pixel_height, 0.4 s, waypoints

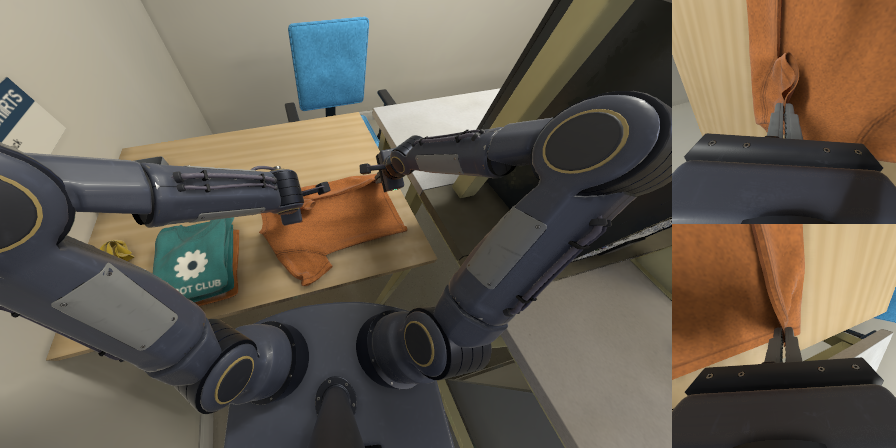R 141 546 514, -13 86 49, -22 -51 83, 4. L -129 519 382, -13 86 49, 21 50 -84, 2. Base. Head -5 58. Camera 585, 0 85 53, 100 0 0

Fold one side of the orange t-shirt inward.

R378181030506500502502 L292213039507500502498 B500500500
